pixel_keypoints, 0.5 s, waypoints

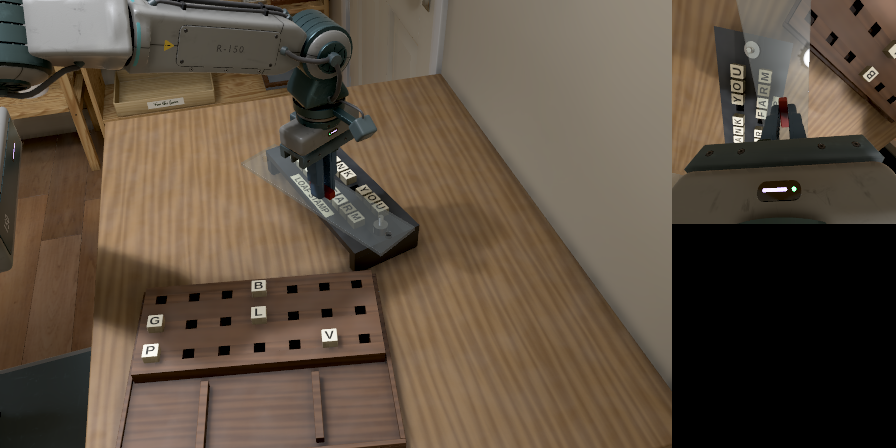R -19 -56 923, 2 74 68, -70 49 -52, 11. Camera 697, -2 -73 -68

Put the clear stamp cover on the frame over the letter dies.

R497297574504394562494400572
